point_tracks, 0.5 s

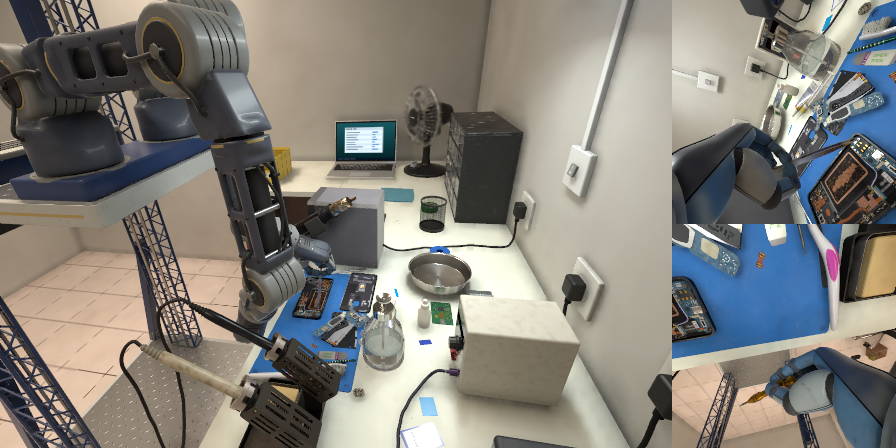R -180 188 666, -42 -4 90, -16 99 -3, 0, tips 20 36 102, 20 49 106, 4 39 102, -9 32 50. L -31 116 745, 21 68 70, -98 10 20, 0, tips 14 -31 91, 16 -43 92, 5 -37 60, -8 -34 53. Camera 516, -6 -89 -45
0: (260.4, 334.4, 0.558)
1: (248.5, 309.3, 0.667)
2: (246.9, 319.0, 0.666)
3: (0.020, 0.036, 0.102)
4: (0.020, 0.049, 0.106)
5: (0.004, 0.039, 0.102)
6: (-0.009, 0.032, 0.050)
10: (307.8, 240.0, 0.660)
11: (317.5, 273.8, 0.747)
12: (325.9, 273.2, 0.743)
13: (0.014, -0.031, 0.091)
14: (0.016, -0.043, 0.092)
15: (0.005, -0.037, 0.060)
16: (-0.008, -0.034, 0.053)

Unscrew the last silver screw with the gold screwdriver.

0: (260.4, 334.3, 0.558)
1: (248.5, 309.3, 0.667)
2: (246.9, 319.0, 0.666)
3: (0.016, 0.041, 0.100)
4: (0.019, 0.041, 0.103)
5: (0.005, 0.041, 0.103)
10: (307.9, 239.8, 0.663)
11: (317.6, 273.5, 0.749)
12: (326.0, 273.0, 0.745)
13: (0.015, -0.032, 0.090)
14: (0.016, -0.040, 0.091)
